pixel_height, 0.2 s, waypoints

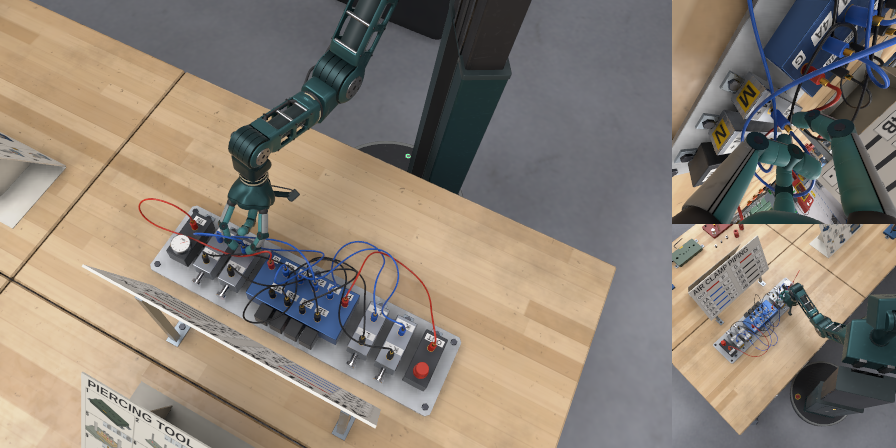R -171 1145 516, -19 72 -67, -19 -69 -70, 29, tips 0 30 107, 17 10 152, -17 10 152. Base. Camera 1233, 2 90 44, 100 -2 0

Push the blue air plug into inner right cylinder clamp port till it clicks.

R242242090501500499501t500500500i500500500m500500500 B500500500
